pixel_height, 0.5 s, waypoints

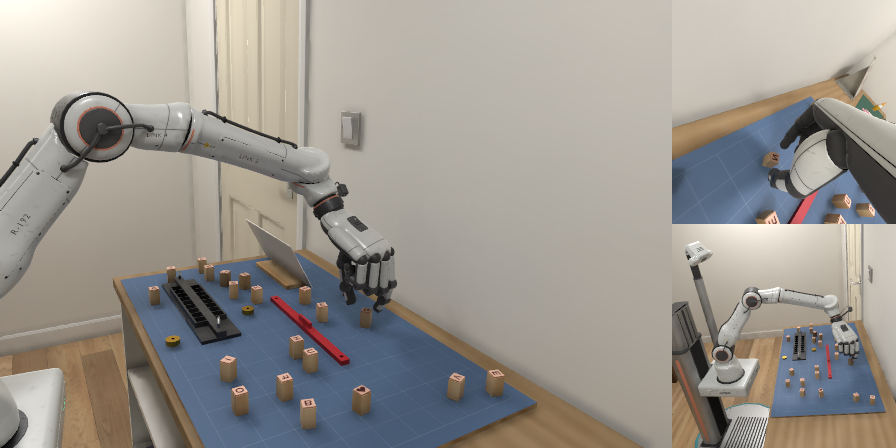R 72 418 967, 0 100 0, 84 0 -54, 24, tips 22 35 176, 22 98 178, 9 62 106, -14 57 94, -30 56 85. Base. Camera 489, 1 26 97, 100 -3 0

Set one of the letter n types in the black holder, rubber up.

R366299070501474500499t500502500i500499500m500500500r500500500l500500499 B500500500
